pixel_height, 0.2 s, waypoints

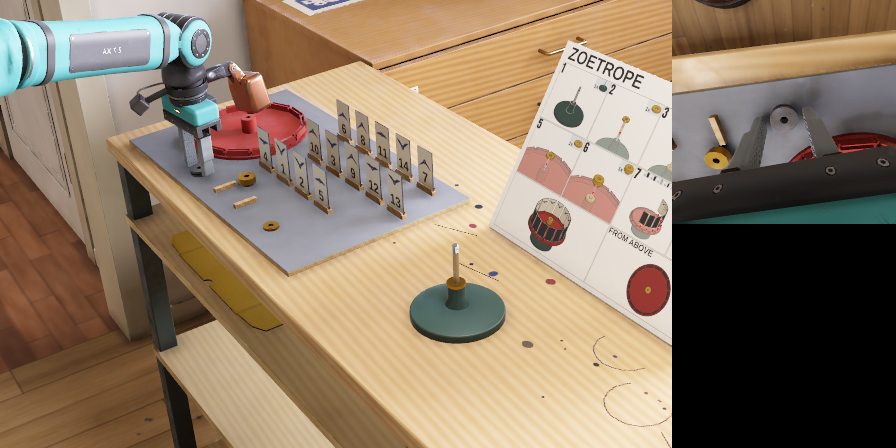R -304 860 1706, 0 100 0, -61 0 79, 44. Camera 888, -4 51 86, 100 8 0

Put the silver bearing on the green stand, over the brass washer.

R198165022500500500500
